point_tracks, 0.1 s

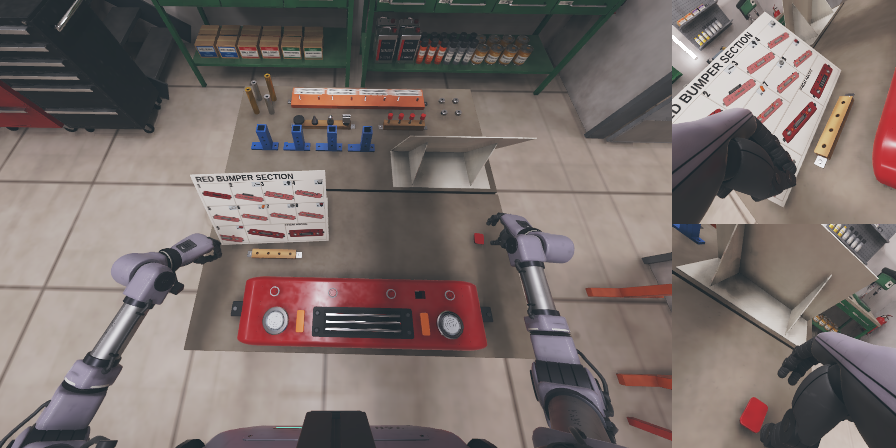R 557 30 816, 1 34 94, 15 -93 34, 56, tips 15 11 124, 24 82 125, 5 82 125, -11 40 66, -27 38 59. L -390 103 746, 1 34 94, -58 77 -27, 0, tips 15 -42 124, 21 -52 125, 5 -52 125, -12 -41 60, -27 -39 55. Base. Head 0 69. Camera 875, 0 -36 -93
0: (516.8, 219.5, 0.703)
1: (492.7, 241.8, 0.803)
2: (491.0, 221.5, 0.828)
3: (0.015, 0.011, 0.124)
4: (0.024, 0.082, 0.125)
5: (0.005, 0.082, 0.125)
6: (-0.011, 0.040, 0.066)
7: (-0.027, 0.038, 0.059)
10: (192.9, 245.6, 0.633)
11: (212.6, 257.2, 0.743)
12: (217.1, 252.3, 0.748)
13: (0.015, -0.042, 0.124)
14: (0.021, -0.052, 0.125)
15: (0.005, -0.052, 0.125)
16: (-0.012, -0.041, 0.060)
17: (-0.027, -0.039, 0.055)
base: (0.000, 0.000, 0.000)
head: (-0.001, 1.201)

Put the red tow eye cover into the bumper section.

0: (517.1, 218.3, 0.704)
1: (493.2, 240.6, 0.804)
2: (491.6, 220.5, 0.830)
4: (0.024, 0.082, 0.126)
6: (-0.011, 0.040, 0.065)
10: (192.9, 245.7, 0.633)
11: (212.6, 257.3, 0.743)
12: (217.0, 252.3, 0.748)
13: (0.015, -0.045, 0.123)
14: (0.021, -0.049, 0.124)
16: (-0.011, -0.041, 0.060)
